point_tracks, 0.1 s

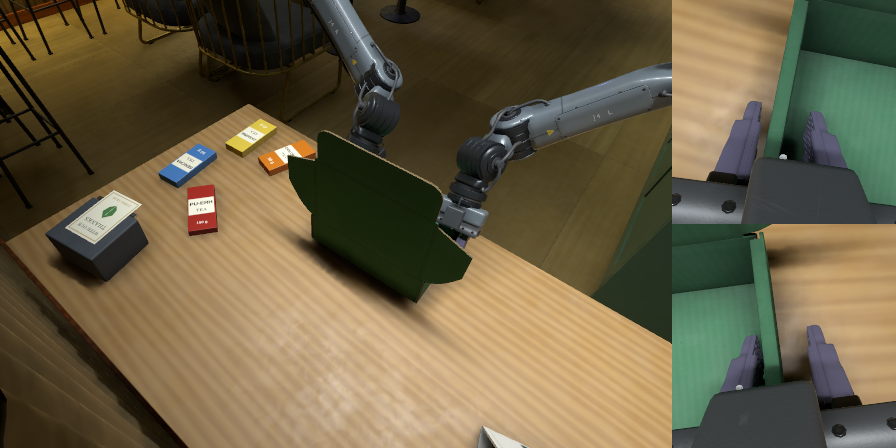R -8 -42 871, -44 84 32, -81 -53 27, 38. L 197 73 786, -31 91 26, -82 -40 40, 38. Base. Camera 678, 5 -64 -77
0: (356.8, 153.1, 0.832)
1: (342.3, 210.3, 0.863)
2: (320.4, 196.3, 0.879)
10: (461.6, 203.5, 0.755)
11: (423.4, 254.6, 0.798)
12: (451.1, 267.7, 0.775)
base: (0.000, 0.000, 0.000)

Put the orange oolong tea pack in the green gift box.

0: (357.0, 152.7, 0.832)
1: (342.5, 209.9, 0.863)
2: (320.6, 195.9, 0.879)
10: (461.8, 203.1, 0.755)
11: (423.6, 254.1, 0.798)
12: (451.3, 267.2, 0.775)
